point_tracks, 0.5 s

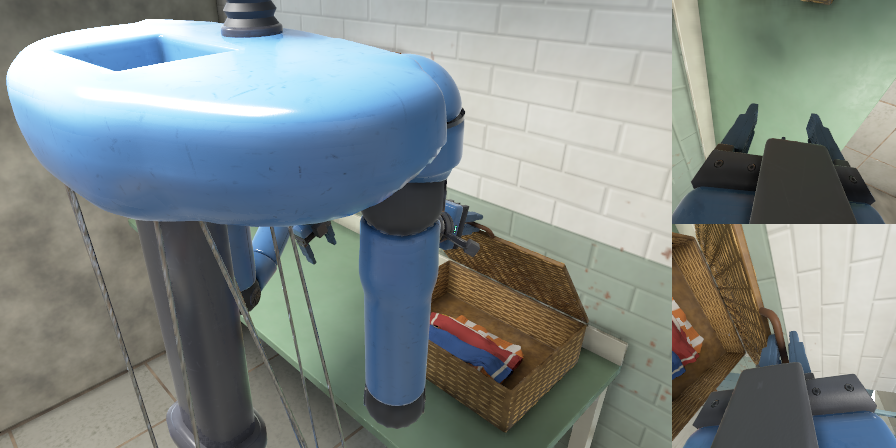R 305 -5 1158, 72 -7 69, 18 -94 -28, 17. L -41 70 1431, 27 71 65, -67 63 -41, 71. Base. Camera 1772, -3 -88 -47
0: (440.7, 224.4, 1.075)
1: (470.2, 228.5, 1.163)
2: (474.5, 212.9, 1.153)
10: (306.8, 216.9, 1.354)
11: (308.8, 259.2, 1.413)
12: (331.3, 237.8, 1.450)
base: (0.000, 0.000, 0.000)

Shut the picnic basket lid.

0: (427.7, 245.6, 1.069)
1: (458.1, 248.9, 1.157)
2: (462.4, 233.4, 1.147)
10: (306.7, 216.9, 1.354)
11: (308.8, 259.2, 1.413)
12: (331.3, 237.8, 1.450)
